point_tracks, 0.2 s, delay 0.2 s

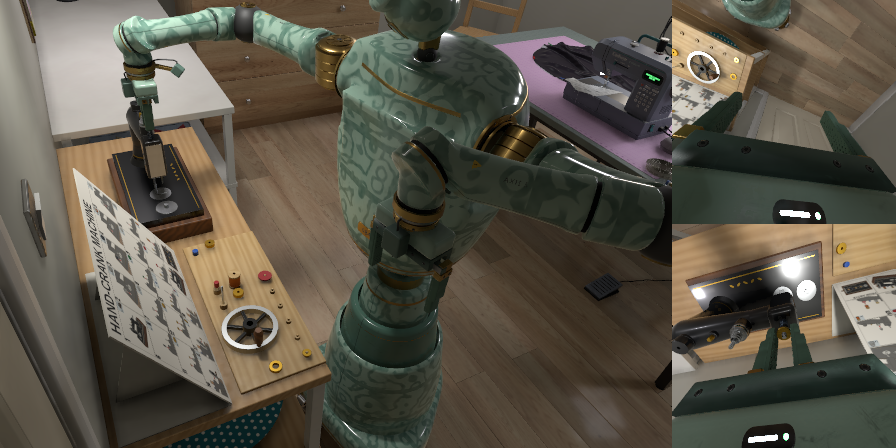R -462 -250 1283, -8 78 62, 45 58 -68, 19. L 100 84 791, -7 77 63, 64 52 -57, 110. Base. Camera 940, 7 -77 -63
0: (140.2, 74.9, 1.209)
1: (145.8, 118.1, 1.296)
2: (149.0, 125.2, 1.270)
10: (414.6, 216.8, 0.715)
11: (433.0, 304.7, 0.754)
12: (372.2, 254.6, 0.828)
base: (0.000, 0.000, 0.000)

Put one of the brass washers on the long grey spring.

0: (140.8, 77.3, 1.213)
1: (146.7, 121.0, 1.297)
2: (149.2, 126.5, 1.277)
10: (414.7, 216.8, 0.715)
11: (433.1, 304.8, 0.754)
12: (372.3, 254.7, 0.828)
